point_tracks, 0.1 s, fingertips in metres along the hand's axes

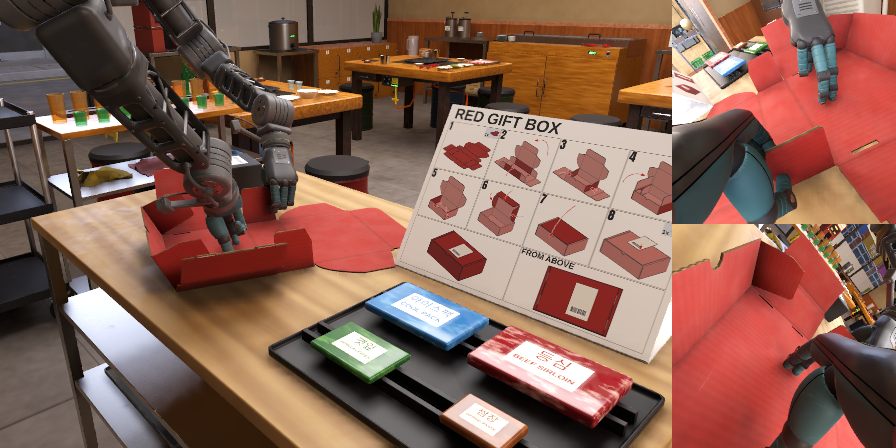R -187 52 1033, 23 87 43, -24 -38 90, 96, tips 15 -13 122, 24 105 124, 6 106 125, -10 41 66. L -139 -23 1207, -15 93 32, -40 -36 85, 0, tips 18 -37 105, 19 -51 107, 6 -44 73, -10 -40 64. Base. Camera 1262, -1 -93 -37
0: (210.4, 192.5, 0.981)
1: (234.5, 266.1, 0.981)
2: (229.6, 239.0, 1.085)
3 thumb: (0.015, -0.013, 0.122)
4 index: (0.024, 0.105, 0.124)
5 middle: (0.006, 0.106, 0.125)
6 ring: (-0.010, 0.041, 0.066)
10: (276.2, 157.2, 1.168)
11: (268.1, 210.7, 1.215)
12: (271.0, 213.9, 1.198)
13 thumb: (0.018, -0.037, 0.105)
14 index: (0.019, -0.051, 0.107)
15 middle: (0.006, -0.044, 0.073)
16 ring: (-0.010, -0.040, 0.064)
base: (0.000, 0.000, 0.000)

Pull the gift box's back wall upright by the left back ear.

0: (209.4, 200.0, 0.986)
1: (233.6, 272.3, 0.987)
2: (229.0, 246.9, 1.085)
3 thumb: (0.018, -0.009, 0.122)
4 index: (0.026, 0.091, 0.128)
10: (274.3, 156.0, 1.168)
11: (266.9, 209.5, 1.217)
12: (269.7, 212.7, 1.200)
13 thumb: (0.020, -0.051, 0.097)
14 index: (0.022, -0.036, 0.097)
15 middle: (0.006, -0.044, 0.070)
16 ring: (-0.010, -0.040, 0.061)
